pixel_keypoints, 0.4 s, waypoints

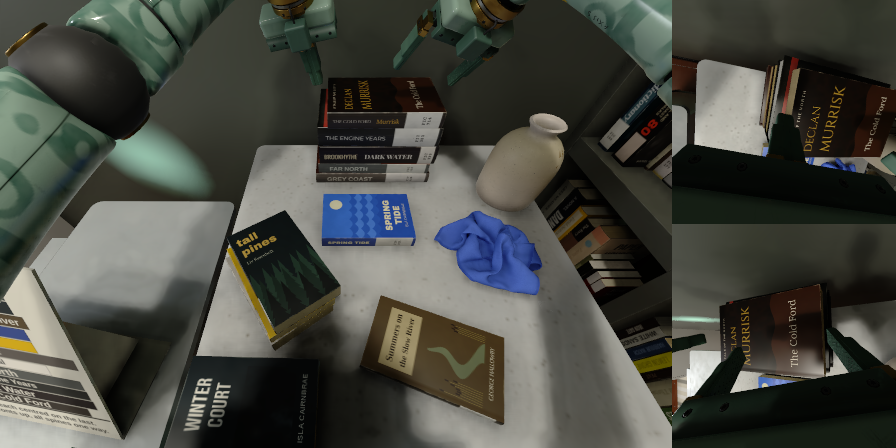R 163 -275 489, -36 17 92, 93 6 35, 108. L -37 -276 514, 21 41 89, 98 -9 -19, 0. Base. Head 9 52. Camera 1189, 0 -62 -78

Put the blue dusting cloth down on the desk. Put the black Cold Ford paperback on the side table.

R642214550559279539615304537 L459208546485302537475305537 B500500500
